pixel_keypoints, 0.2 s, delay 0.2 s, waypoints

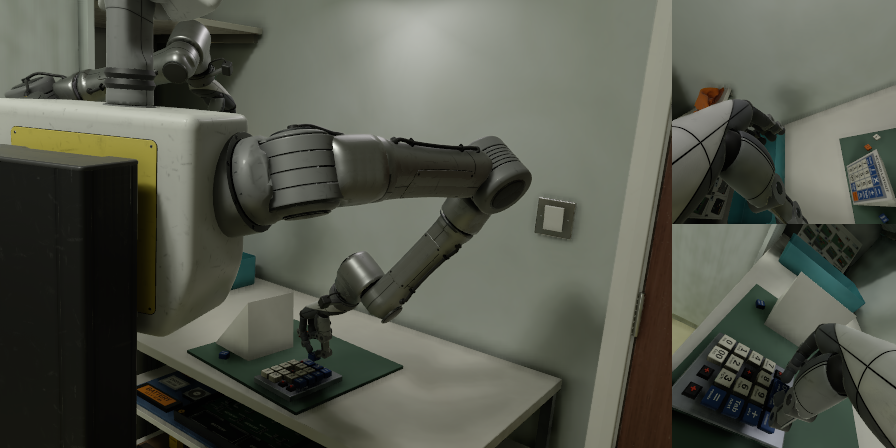R -46 279 1356, -7 98 21, -64 -20 74, 5, tips 17 36 123, 18 65 124, 7 48 69, -11 45 62. L -260 -181 1407, -7 98 20, -32 17 -93, 104, tips 9 10 133, 25 -112 135, 6 -113 135, -11 -113 131. Base. Camera 621, 7 -98 -20

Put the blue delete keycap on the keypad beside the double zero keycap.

R456630455455715456450710454t501505498i501496499m500500501r500499501 L385297500370380500397376500 B500500500
